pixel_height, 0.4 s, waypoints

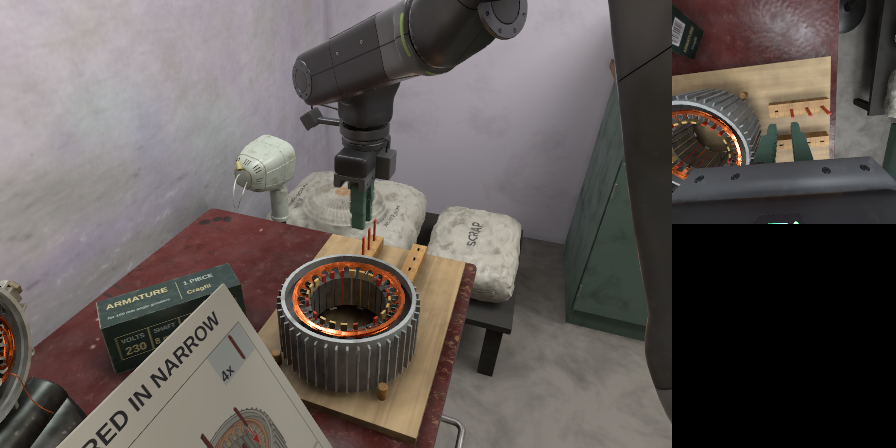R 38 371 623, 0 100 0, 40 1 92, 18. Camera 495, 0 52 85, 100 1 0

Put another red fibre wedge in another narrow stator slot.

R364219110501497500500
